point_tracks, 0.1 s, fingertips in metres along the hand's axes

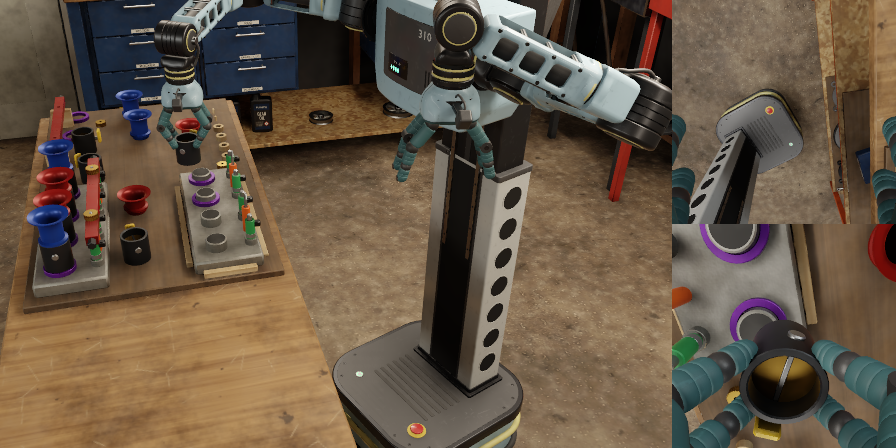R -319 -182 1597, -1 84 54, -100 3 -7, 30, tips 20 -22 129, 19 24 130, -19 24 130, -19 -24 130. L 162 -87 1120, -1 84 54, -100 4 -8, 112, tips 19 66 131, 19 -66 131, -19 -66 131, -19 66 131. Base. Camera 1702, 1 -84 -54
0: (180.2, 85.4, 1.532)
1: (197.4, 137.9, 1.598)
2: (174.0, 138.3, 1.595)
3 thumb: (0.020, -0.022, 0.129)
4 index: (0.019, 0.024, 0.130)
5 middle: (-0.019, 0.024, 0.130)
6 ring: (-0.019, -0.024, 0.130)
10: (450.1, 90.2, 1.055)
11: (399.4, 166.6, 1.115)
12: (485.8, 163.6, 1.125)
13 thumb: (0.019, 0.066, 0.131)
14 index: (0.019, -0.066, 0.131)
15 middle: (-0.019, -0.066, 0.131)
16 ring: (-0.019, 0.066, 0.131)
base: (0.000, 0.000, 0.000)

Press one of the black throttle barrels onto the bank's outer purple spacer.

0: (187.7, 83.5, 1.525)
1: (201.3, 135.1, 1.596)
2: (185.5, 138.1, 1.583)
3 thumb: (0.019, 0.005, 0.116)
4 index: (0.019, -0.020, 0.104)
5 middle: (-0.019, -0.018, 0.106)
6 ring: (-0.019, 0.019, 0.105)
10: (450.3, 90.2, 1.055)
11: (399.5, 166.6, 1.115)
12: (486.0, 163.6, 1.125)
